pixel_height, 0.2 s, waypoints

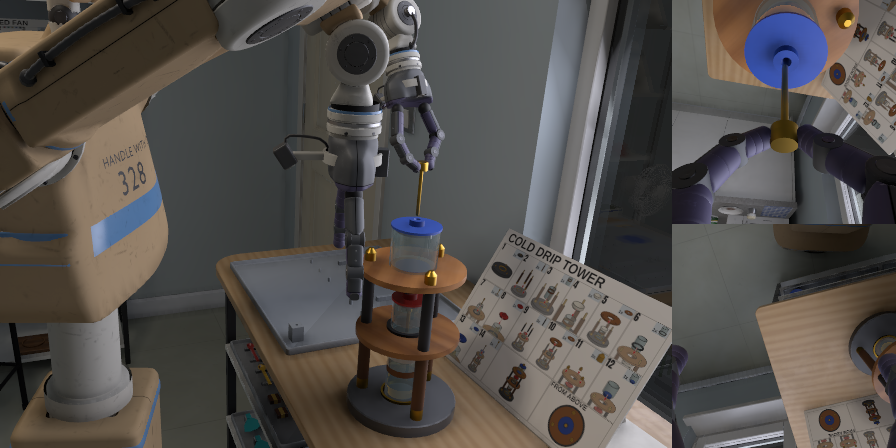R 25 277 678, 0 100 0, -10 0 100, 126, tips 0 -74 146, 0 74 147. L 150 229 989, 23 91 -35, 80 2 60, 12, tips 0 15 145, 0 -14 146. Base. Camera 687, 2 33 95, 100 -5 0

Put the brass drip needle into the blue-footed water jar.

R345259410500500500500i500500500 L420165453500500499488t500475487i500537477 B500500500
